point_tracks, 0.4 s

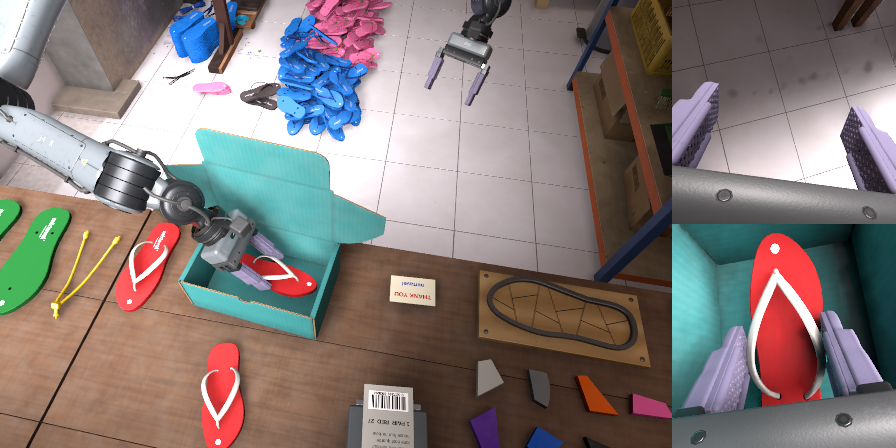R -125 84 834, 62 58 53, -28 79 -54, 55. L 267 -312 1067, -36 87 34, -82 -47 33, 94. Base. Camera 804, 0 -56 -83
0: (218.4, 231.4, 0.771)
1: (274.5, 251.6, 0.855)
2: (260.0, 285.8, 0.814)
10: (471.5, 40.0, 1.027)
11: (426.6, 82.2, 1.086)
12: (470.2, 100.2, 1.048)
base: (0.000, 0.000, 0.000)

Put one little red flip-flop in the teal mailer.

0: (222.9, 244.0, 0.804)
1: (276.4, 262.8, 0.887)
2: (263.0, 295.1, 0.848)
10: (471.6, 40.1, 1.027)
11: (426.7, 82.3, 1.086)
12: (470.2, 100.2, 1.049)
